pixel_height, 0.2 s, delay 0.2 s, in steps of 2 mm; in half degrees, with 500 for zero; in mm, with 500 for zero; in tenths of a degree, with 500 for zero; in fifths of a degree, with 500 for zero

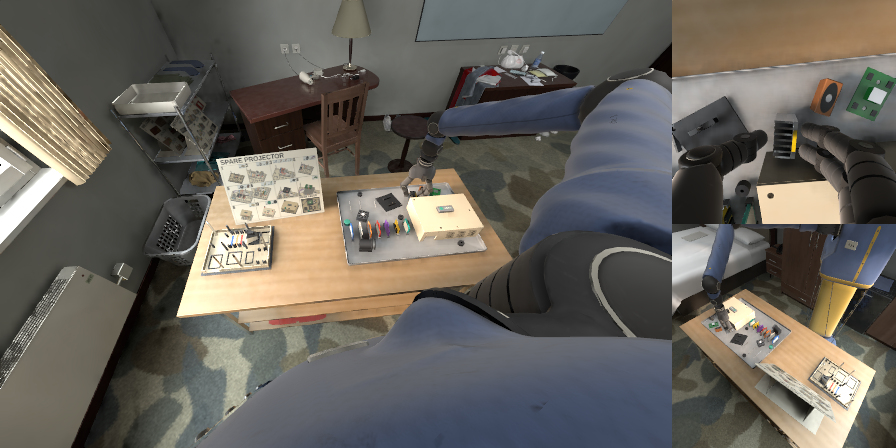R 377 787 776, 0 100 0, 100 0 -5, 42, tips 0 -33 177, 15 31 178, -15 31 178. Base. Head -26 53. Camera 1645, 0 80 60, 100 0 0

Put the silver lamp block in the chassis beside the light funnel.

R413193429500500500481t500511500i500490500m500490500 B500500500
